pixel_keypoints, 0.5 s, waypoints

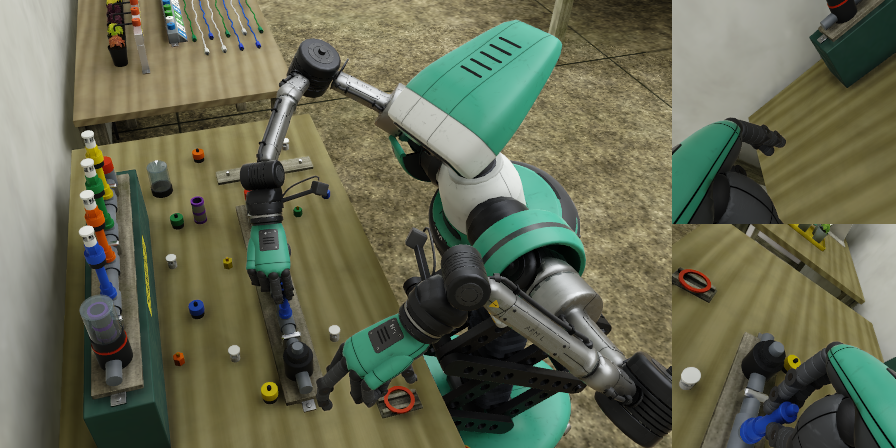R -99 128 1197, 5 78 62, 9 62 -78, 4, tips 14 34 124, 26 52 125, 6 54 124, -10 43 56, -22 41 51. L 43 215 853, 1 75 67, 96 -18 19, 96, tips 15 12 123, 24 -105 124, 6 -106 125, -10 -40 66, -21 -39 59. Base. Camera 1001, -1 -75 -67

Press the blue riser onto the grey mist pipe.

R441541512447607510448618514t503525491i495488495m499490495r500500500l501499501 L534655500t500500500i499500500m500500500r500500500l500500500 B500500500
